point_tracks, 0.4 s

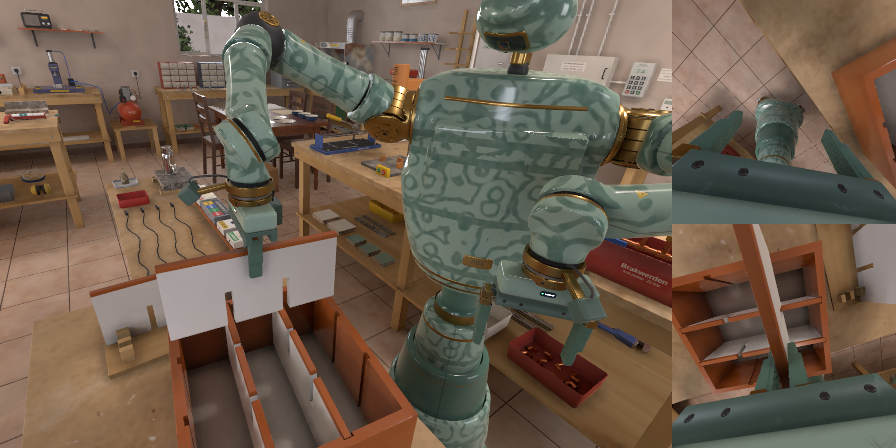R -136 70 586, -7 89 45, -45 -43 78, 12. L 270 175 517, -5 90 44, -95 -17 24, 110. Base. Camera 616, 4 -89 -45
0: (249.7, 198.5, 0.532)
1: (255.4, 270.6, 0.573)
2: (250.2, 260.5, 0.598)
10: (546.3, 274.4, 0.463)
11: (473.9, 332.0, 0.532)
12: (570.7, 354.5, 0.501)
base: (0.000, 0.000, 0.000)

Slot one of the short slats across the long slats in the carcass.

0: (258.2, 206.5, 0.523)
1: (262.6, 277.3, 0.569)
2: (259.1, 270.7, 0.585)
10: (546.3, 274.3, 0.463)
11: (473.9, 331.8, 0.533)
12: (570.6, 354.4, 0.501)
